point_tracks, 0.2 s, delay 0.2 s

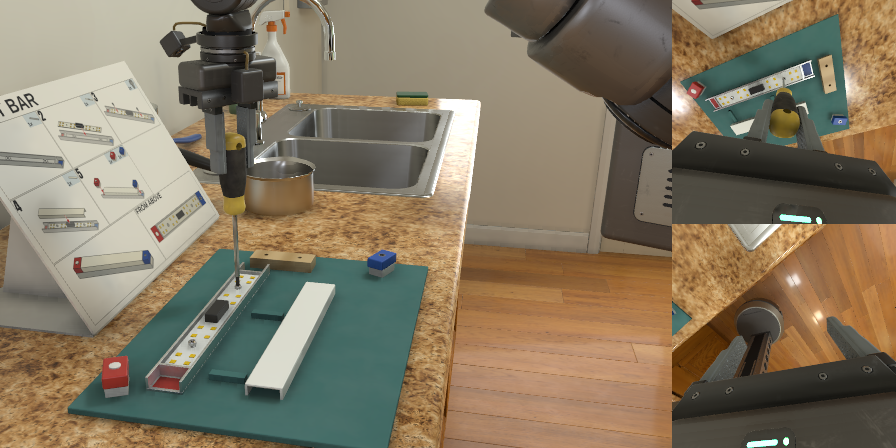R 334 -338 1221, 0 94 35, 56 -29 78, 110. L -127 -78 868, -1 93 36, 71 -25 66, 31. Camera 427, 0 -94 -35
0: (536.6, -48.7, 1.178)
1: (516.0, 29.2, 1.170)
2: (542.0, 23.3, 1.271)
10: (227.3, 59.1, 0.824)
11: (247.8, 155.2, 0.885)
12: (214.2, 162.9, 0.851)

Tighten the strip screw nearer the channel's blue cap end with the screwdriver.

0: (536.3, -48.8, 1.178)
1: (515.8, 29.1, 1.170)
2: (541.7, 23.2, 1.271)
10: (225.2, 61.1, 0.824)
11: (238.6, 161.2, 0.867)
12: (222.9, 160.3, 0.870)
